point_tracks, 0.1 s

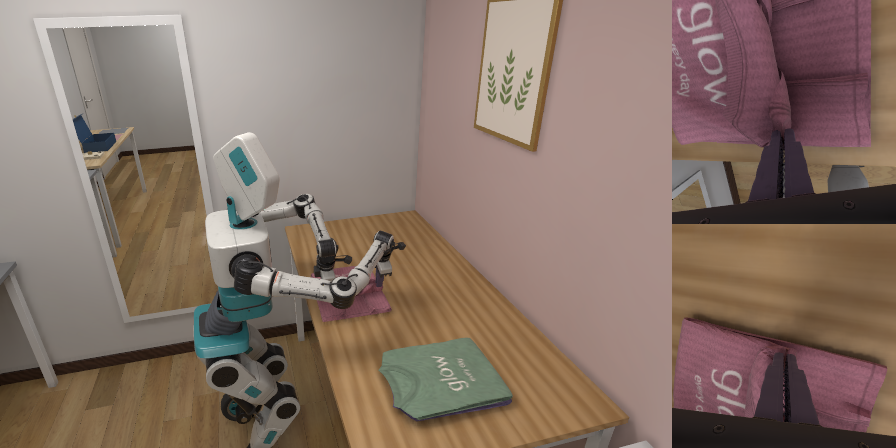R 179 246 1777, 0 72 70, 23 68 -70, 3. L -45 280 1723, -4 74 67, 23 66 -72, 3. Base. Camera 1050, -3 -90 -43
0: (380.0, 263.2, 1.694)
1: (377.1, 279.8, 1.785)
2: (378.7, 284.2, 1.769)
10: (324.6, 272.5, 1.643)
11: (324.5, 294.5, 1.715)
12: (323.2, 290.0, 1.731)
base: (0.000, 0.000, 0.000)

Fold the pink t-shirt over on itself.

0: (380.0, 263.3, 1.693)
1: (376.9, 279.3, 1.787)
2: (379.0, 284.7, 1.767)
10: (324.6, 272.6, 1.643)
11: (324.5, 295.1, 1.713)
12: (323.0, 289.4, 1.734)
